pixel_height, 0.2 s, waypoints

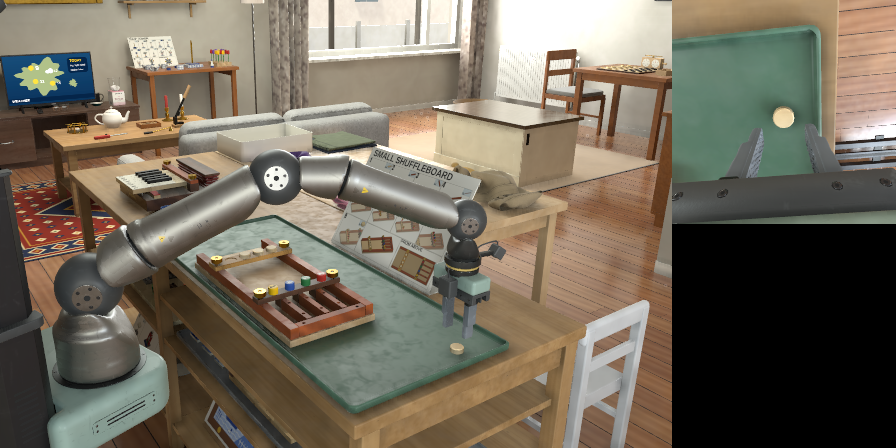R 243 628 1154, -1 100 0, 56 0 -83, 44. Base. Camera 693, 0 34 94, 100 0 0

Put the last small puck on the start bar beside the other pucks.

R456326063500500499500 B500500500
